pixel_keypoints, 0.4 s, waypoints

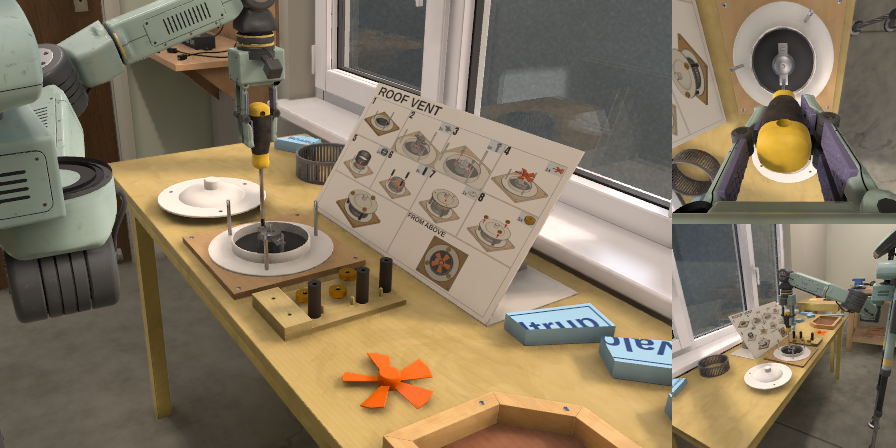R -137 -162 1219, -1 91 40, -88 19 -44, 35. Base. Camera 568, 1 -92 -40

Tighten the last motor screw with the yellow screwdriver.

R421264502435368485412363518 B500500500
